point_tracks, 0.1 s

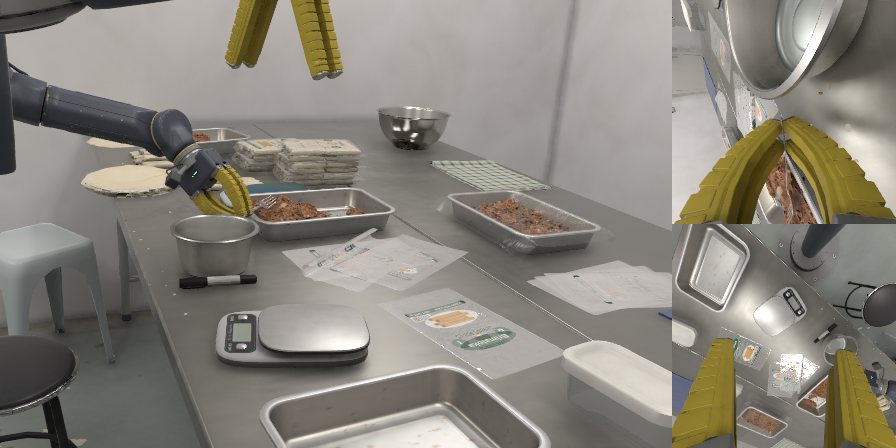R -69 -193 867, -6 95 31, -82 -22 53, 110. L -186 -10 1359, 67 74 -8, -67 65 36, 0. Camera 1243, 5 -95 -31
0: (284.0, -28.0, 0.829)
1: (322.0, 77.4, 0.832)
2: (243.3, 66.7, 0.902)
10: (203.3, 174.3, 1.368)
11: (239.3, 221.4, 1.363)
12: (245.5, 214.9, 1.355)

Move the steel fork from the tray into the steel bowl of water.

0: (283.9, -28.0, 0.829)
1: (321.9, 77.4, 0.832)
2: (243.2, 66.7, 0.902)
10: (202.3, 164.6, 1.358)
11: (238.6, 212.0, 1.352)
12: (244.9, 205.4, 1.345)
